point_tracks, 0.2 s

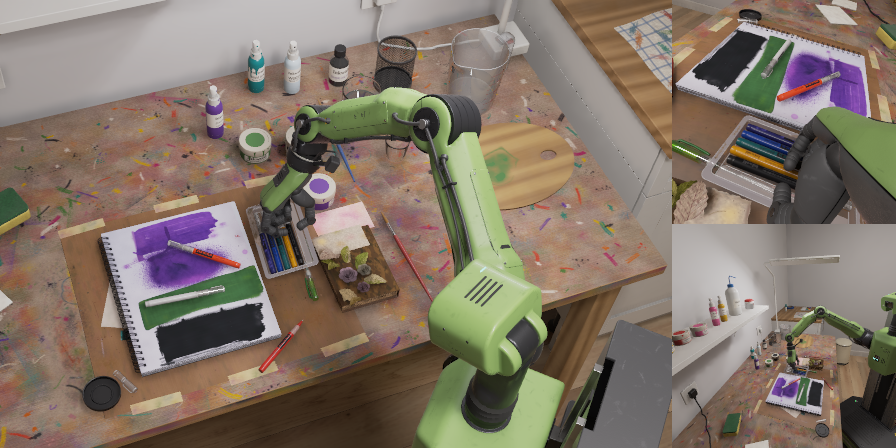R -78 16 1937, 24 77 59, -95 33 -3, 7, tips 17 31 106, 18 63 108, 7 44 70, -10 41 62. Camera 1582, 6 -60 -80
0: (274.8, 180.5, 1.866)
1: (299.8, 229.4, 1.937)
2: (285.7, 234.2, 1.937)
3: (0.017, 0.031, 0.106)
4: (0.018, 0.063, 0.108)
5: (0.007, 0.044, 0.070)
6: (-0.010, 0.041, 0.062)

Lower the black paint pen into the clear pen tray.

0: (274.8, 172.7, 1.854)
1: (300.2, 223.4, 1.922)
2: (285.9, 228.2, 1.921)
3: (0.017, 0.030, 0.106)
5: (0.007, 0.044, 0.073)
6: (-0.010, 0.040, 0.066)
